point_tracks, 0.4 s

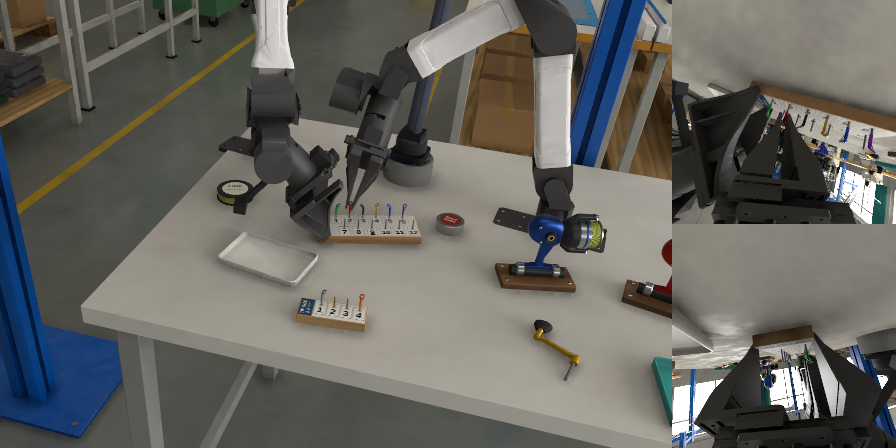R -25 0 1123, 65 62 45, -6 -54 84, 69. L 26 -37 1143, -33 92 -20, 94 33 -3, 7. Camera 613, 7 -85 -53
0: (272.6, 178.1, 1.069)
1: (321.5, 237.2, 1.085)
2: (319.5, 209.2, 1.160)
10: (371.4, 141.0, 1.167)
11: (357.2, 204.5, 1.142)
12: (342.6, 199.4, 1.143)

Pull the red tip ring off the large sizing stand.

0: (272.5, 178.2, 1.069)
1: (321.3, 236.5, 1.087)
2: (319.2, 210.2, 1.158)
10: (372.7, 134.9, 1.158)
11: (356.5, 197.8, 1.132)
12: (343.3, 192.9, 1.132)
